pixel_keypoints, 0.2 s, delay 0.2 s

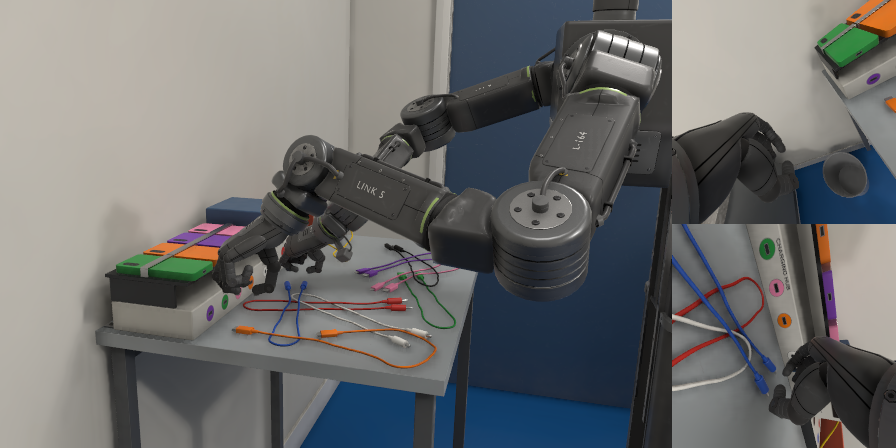R -66 95 1283, 2 70 71, -99 -6 8, 6, tips 14 26 91, 15 53 92, 6 37 62, -8 34 55, -18 33 50. L -120 98 865, 0 97 24, 100 0 2, 6, tips 14 -26 90, 15 -52 91, 5 -36 62, -8 -34 56, -18 -33 50. Base. Camera 1255, 1 -97 -24

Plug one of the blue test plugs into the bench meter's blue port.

R464532498472594499462593498t500500499i500500500m500500499r500500500l501500499 L407477500422607500398607500t500500500i500500500m500500501r500499500l500500500 B500500500
